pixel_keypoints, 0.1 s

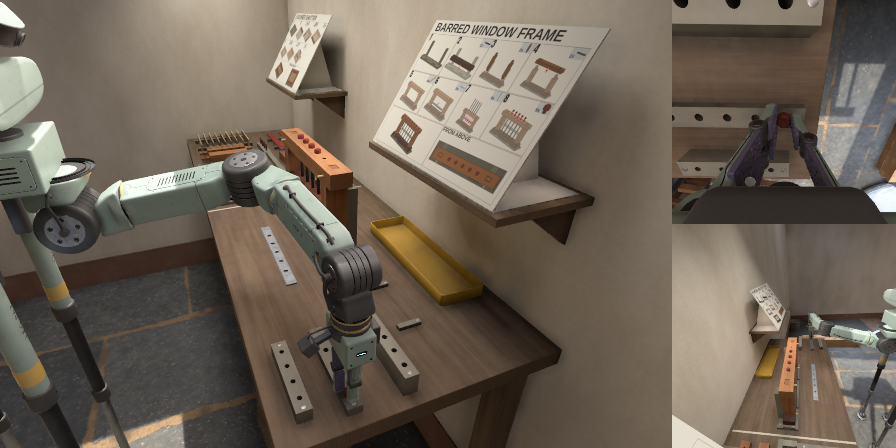R 23 284 704, 0 88 48, 39 44 -81, 17. Base. Camera 622, 0 -88 -48

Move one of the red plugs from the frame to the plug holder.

R513665500509731497515751503
